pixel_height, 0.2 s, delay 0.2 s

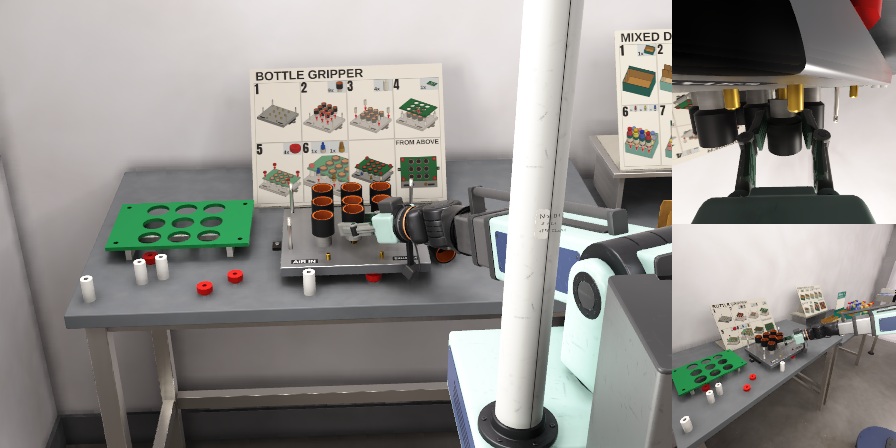R 13 841 1551, -68 34 65, -69 0 -72, 43. Camera 923, -1 48 88, 100 3 0

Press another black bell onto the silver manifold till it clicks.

R354225078500500500489
